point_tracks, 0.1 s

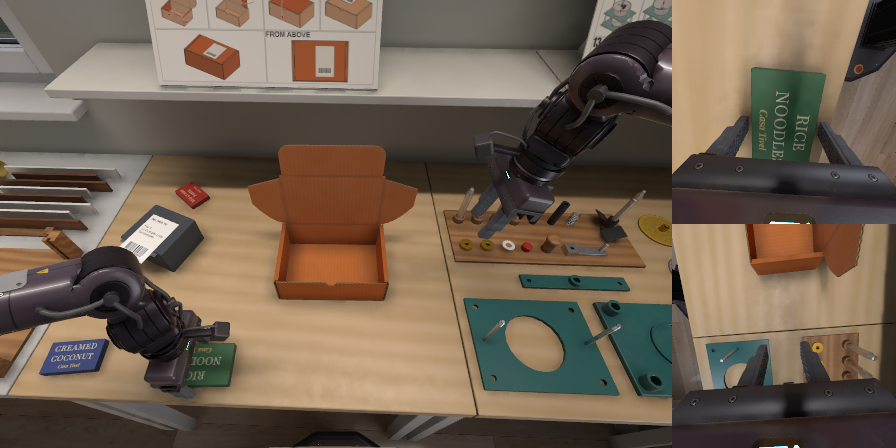R 259 -6 564, -20 60 77, 3 -79 62, 40. L -264 263 601, 0 63 78, 2 78 -63, 88. Base. Head 0 51. Camera 649, 0 -63 -78
0: (527.6, 170.3, 0.471)
1: (486.5, 233.7, 0.545)
2: (477.7, 206.9, 0.583)
10: (168.3, 341.4, 0.508)
11: (186.2, 395.6, 0.567)
12: (201.3, 334.6, 0.635)
base: (0.000, 0.000, 0.000)
head: (0.001, 0.889)

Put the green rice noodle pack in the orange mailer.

0: (527.7, 170.4, 0.471)
1: (486.5, 233.7, 0.545)
2: (477.7, 206.9, 0.583)
10: (168.4, 342.5, 0.508)
11: (186.8, 395.1, 0.569)
12: (201.2, 335.7, 0.635)
head: (0.004, 0.891)
